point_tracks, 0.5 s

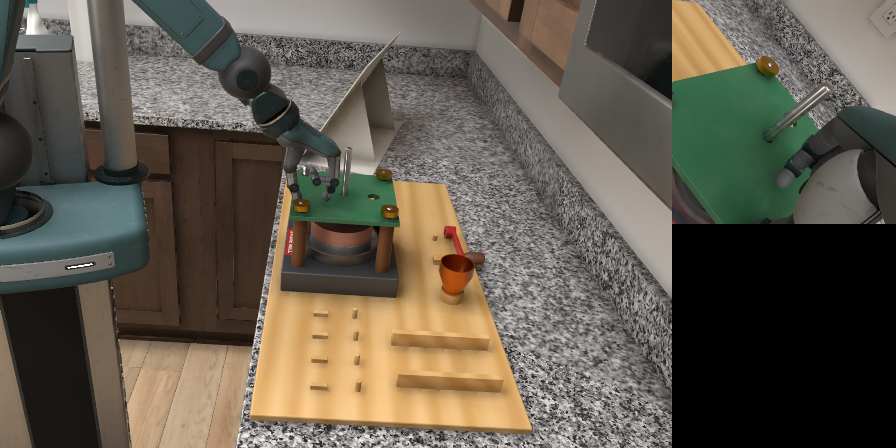R -40 -51 1047, -7 87 49, 97 -5 23, 20, tips 15 23 125, 15 71 125, 7 44 74. Base. Camera 1556, 8 -87 -49
0: (315.2, 124.0, 0.988)
1: (299.4, 192.9, 1.042)
2: (322.7, 192.0, 1.051)
3: (0.015, 0.023, 0.125)
4: (0.015, 0.071, 0.125)
5: (0.007, 0.044, 0.074)
base: (0.000, 0.000, 0.000)

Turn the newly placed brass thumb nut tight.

0: (300.9, 129.8, 0.966)
1: (287.2, 201.1, 1.017)
2: (311.3, 199.7, 1.025)
